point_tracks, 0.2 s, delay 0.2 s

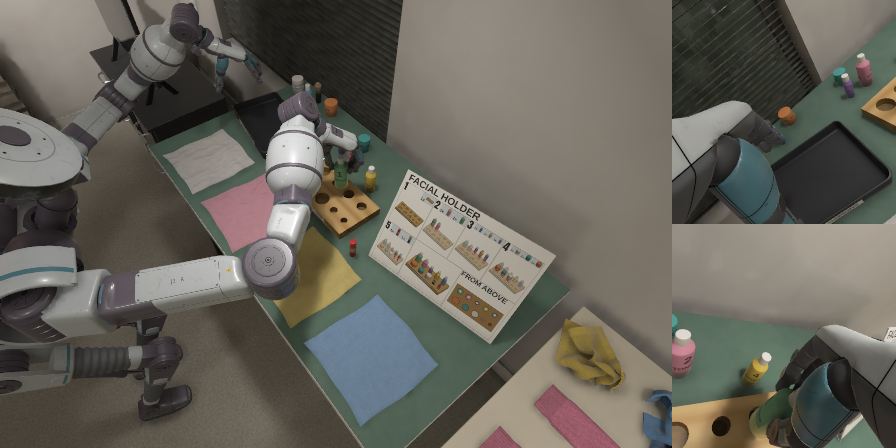R 17 -184 1256, 1 60 80, 100 0 -1, 35, tips 22 28 153, 30 83 154, 5 84 154. L -338 -491 1396, 1 60 80, -91 34 -25, 119, tips 22 14 152, 30 -130 154, 6 -130 154. Base. Camera 1054, -1 -60 -80
0: (340.7, 134.5, 1.160)
1: (331.8, 164.2, 1.257)
2: (349.4, 164.2, 1.256)
3: (0.022, 0.028, 0.153)
4: (0.030, 0.083, 0.154)
5: (0.005, 0.084, 0.154)
10: (230.4, 49.1, 1.300)
11: (218.2, 86.9, 1.379)
12: (256.9, 76.9, 1.413)
13: (0.022, 0.014, 0.152)
14: (0.030, -0.130, 0.154)
15: (0.006, -0.130, 0.154)
base: (0.000, 0.000, 0.000)

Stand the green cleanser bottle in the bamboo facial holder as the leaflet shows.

0: (327.2, 120.0, 1.202)
1: (322.0, 148.9, 1.301)
2: (333.8, 151.3, 1.293)
3: (0.023, 0.043, 0.150)
4: (0.030, 0.072, 0.152)
5: (0.006, 0.079, 0.152)
10: (230.3, 49.0, 1.301)
11: (218.2, 86.9, 1.379)
12: (256.9, 76.9, 1.413)
